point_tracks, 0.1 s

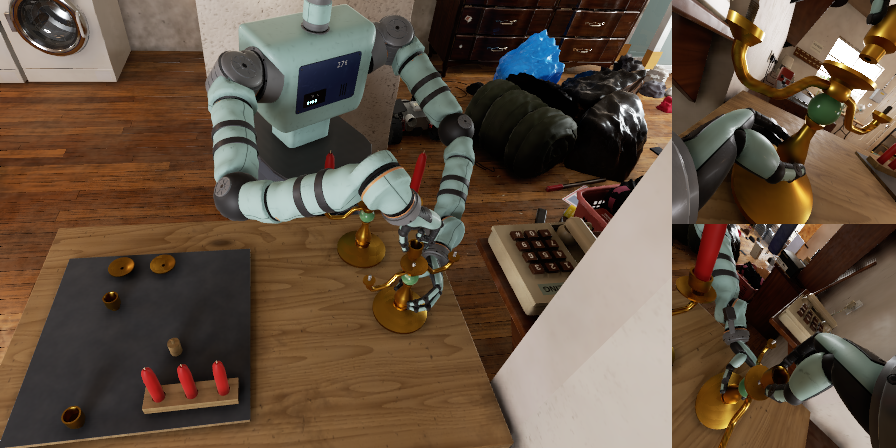R 149 41 792, -6 69 72, 99 -7 15, 14, tips 12 20 105, 13 56 105, 5 38 53. L 149 153 908, -86 47 -19, -48 -65 59, 32, tips 13 -15 105, 18 -59 105, 3 -60 105. Base. Camera 790, 7 -70 -71
0: (429.6, 197.2, 0.706)
1: (406.4, 245.7, 0.790)
2: (424.2, 244.2, 0.795)
3: (0.012, 0.020, 0.105)
4: (0.013, 0.056, 0.105)
5: (0.005, 0.038, 0.053)
10: (451.1, 267.6, 0.931)
11: (398.2, 286.3, 0.924)
12: (412.3, 304.5, 0.893)
13: (0.013, -0.015, 0.105)
14: (0.018, -0.059, 0.105)
15: (0.003, -0.060, 0.105)
base: (0.000, 0.000, 0.000)

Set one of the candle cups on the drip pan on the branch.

0: (432.8, 201.4, 0.714)
1: (413.2, 248.6, 0.799)
2: (423.5, 247.7, 0.802)
3: (0.013, 0.029, 0.103)
4: (0.014, 0.048, 0.104)
5: (0.005, 0.038, 0.052)
10: (451.2, 267.6, 0.931)
11: (400.3, 288.8, 0.919)
12: (410.5, 302.0, 0.897)
13: (0.015, -0.035, 0.100)
14: (0.017, -0.046, 0.102)
15: (0.003, -0.053, 0.103)
